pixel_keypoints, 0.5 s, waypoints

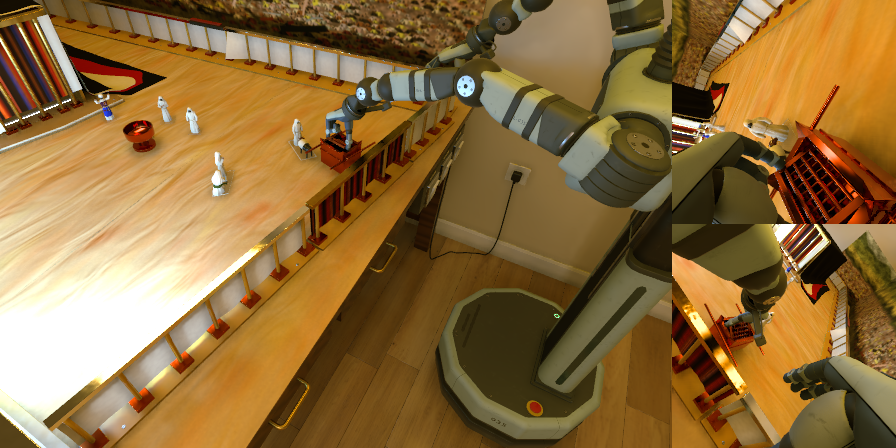R 276 -351 1056, 0 70 72, -87 -36 35, 81, tips 13 -10 103, 18 89 104, 3 90 105, -11 90 102. L 4 -239 1198, -13 79 59, 69 50 -53, 48, tips 13 3 104, 12 -77 105, 5 -38 53, -9 -36 47. Camera 779, 0 -70 -72

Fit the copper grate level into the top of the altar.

R617219500 L506313500510382498491367502t500503500i500498500m500500500r500500500
